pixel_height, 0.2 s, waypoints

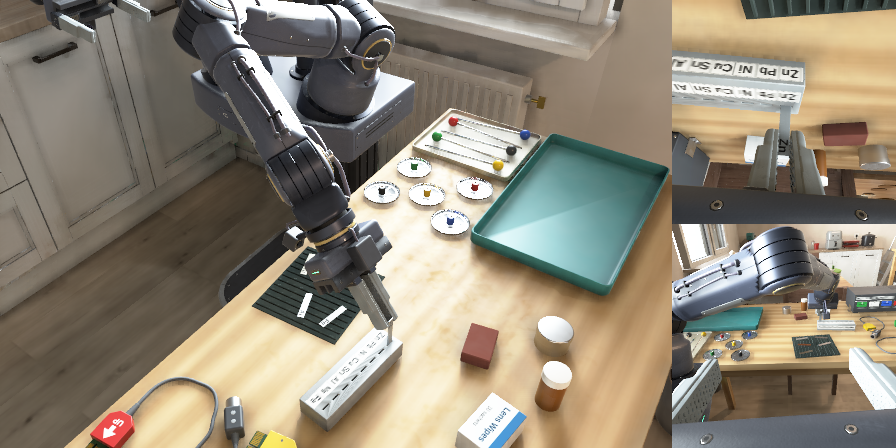R -388 392 1023, 82 17 -55, -55 -4 -83, 110. L 53 615 541, 48 77 -42, 66 0 75, 9. Camera 689, -1 64 77, 100 2 0

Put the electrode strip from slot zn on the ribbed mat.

R117023297500500500500 L379305092486488517498
